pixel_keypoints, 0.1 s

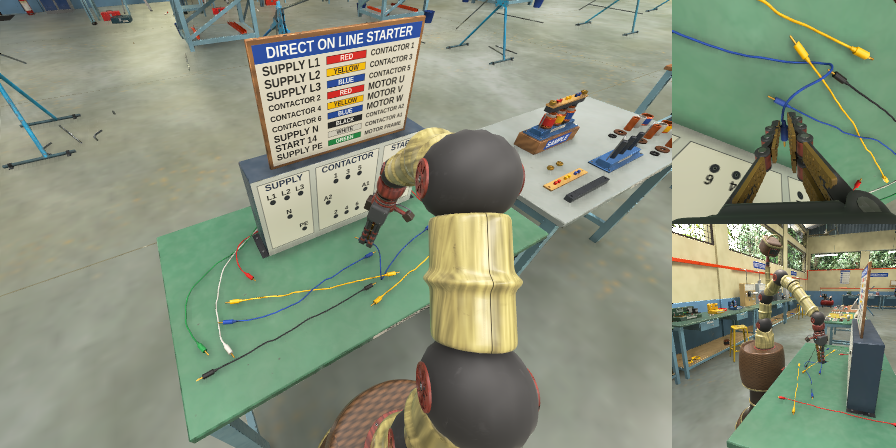R 105 49 940, -19 65 73, -43 62 -66, 12. Base. Head -25 46. Camera 803, 0 -69 -72

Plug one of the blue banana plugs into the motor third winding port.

R557469527547502524544507533 B500500500
